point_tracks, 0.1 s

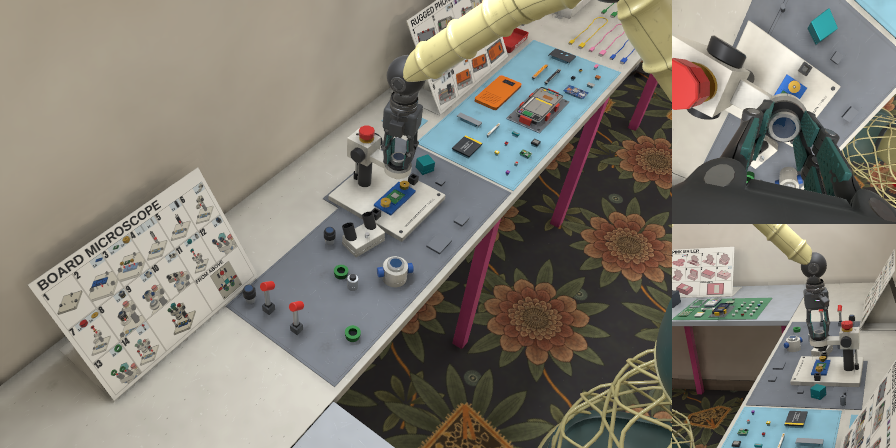R 155 -169 1579, 0 68 74, 92 30 -27, 38. Camera 1204, 0 -68 -73
0: (401.7, 114.9, 1.491)
1: (387.0, 150.9, 1.587)
2: (409.2, 157.2, 1.571)

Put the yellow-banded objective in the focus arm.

0: (401.6, 116.6, 1.494)
1: (388.4, 152.9, 1.589)
2: (407.5, 158.3, 1.575)
